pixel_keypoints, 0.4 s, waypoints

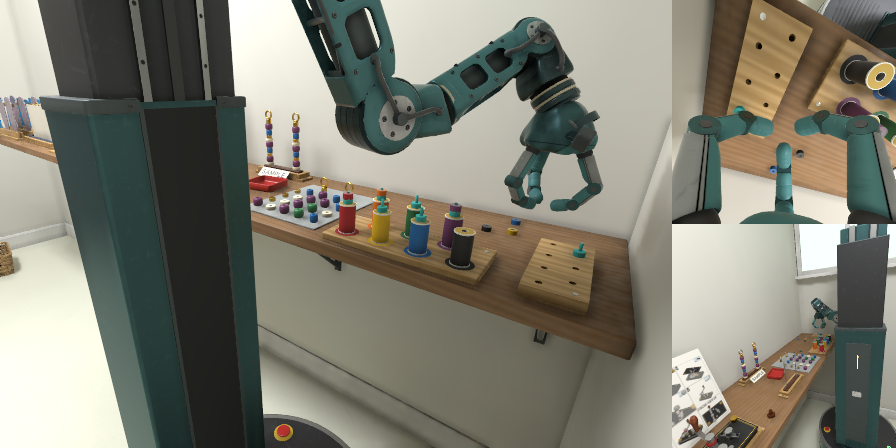R 324 -26 584, -3 93 36, -74 -27 61, 27, tips 0 -22 136, 19 11 137, -19 11 136. Base. Camera 278, 3 -93 -36

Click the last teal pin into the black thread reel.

R765402529758517524730505527t500501500i500500500m500500500 B501500500
